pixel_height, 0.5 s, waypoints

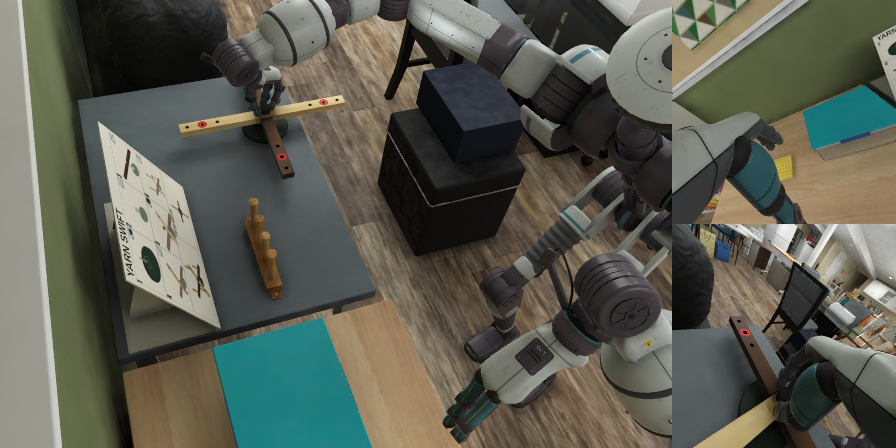R -111 1131 1280, 0 100 1, 59 0 81, 21, tips 22 38 153, 33 76 154, 8 82 154. L 297 865 365, 0 100 0, 82 0 57, 119, tips 22 14 152, 30 -130 154, 6 -130 154. Base. Camera 1210, 6 78 62, 100 -8 0

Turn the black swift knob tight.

R262105080500496500503t500498500i500501500m501501500 L490397345 B500500500
